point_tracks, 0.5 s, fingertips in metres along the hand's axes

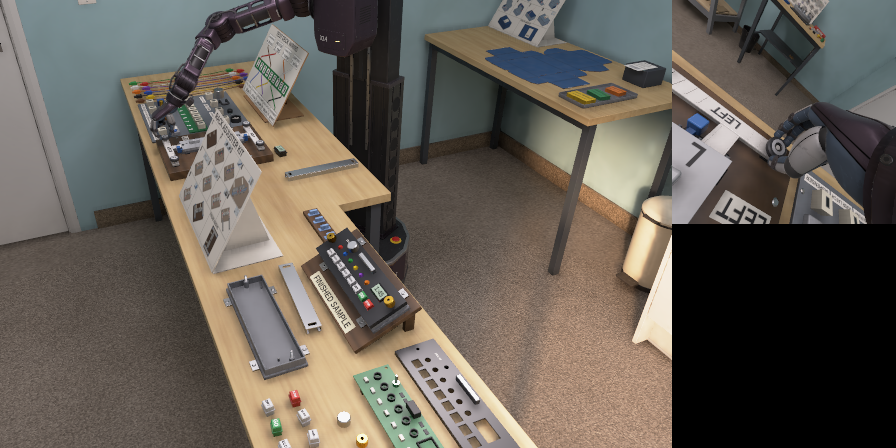R -594 -308 2066, -1 86 51, -92 19 -34, 22, tips 13 21 104, 22 57 106, 5 55 105, -8 34 49, -17 32 46. Base. Camera 1707, 0 -83 -55
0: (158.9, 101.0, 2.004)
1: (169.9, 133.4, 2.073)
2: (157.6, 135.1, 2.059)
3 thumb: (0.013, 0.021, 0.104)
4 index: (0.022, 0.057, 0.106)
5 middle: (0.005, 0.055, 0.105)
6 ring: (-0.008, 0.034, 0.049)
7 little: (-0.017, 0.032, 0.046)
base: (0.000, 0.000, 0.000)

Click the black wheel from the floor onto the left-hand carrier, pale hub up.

0: (159.1, 101.2, 2.005)
1: (172.1, 133.3, 2.076)
2: (155.7, 135.6, 2.057)
3 thumb: (0.013, 0.015, 0.104)
4 index: (0.021, 0.064, 0.105)
5 middle: (0.005, 0.064, 0.105)
6 ring: (-0.008, 0.034, 0.052)
